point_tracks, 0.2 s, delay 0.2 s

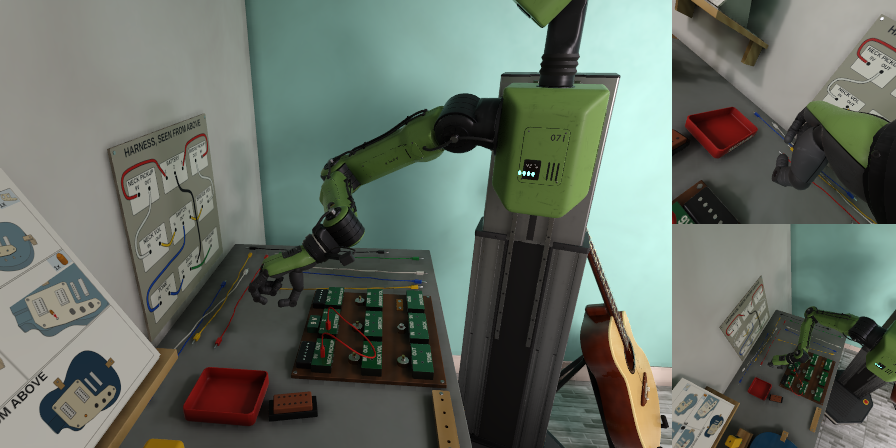R -133 170 885, -29 92 25, -93 -21 -29, 10, tips 17 29 107, 18 65 108, 6 44 74, -10 40 66. Base. Camera 1412, -2 -92 -38
0: (285.2, 252.5, 0.854)
1: (277.5, 306.4, 0.889)
2: (263.1, 304.1, 0.880)
3: (0.017, 0.029, 0.107)
4: (0.018, 0.065, 0.108)
5: (0.006, 0.044, 0.074)
6: (-0.010, 0.040, 0.066)
base: (0.000, 0.000, 0.000)

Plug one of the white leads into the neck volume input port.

0: (266.8, 255.6, 0.891)
1: (260.6, 297.5, 0.957)
2: (247.1, 295.0, 0.949)
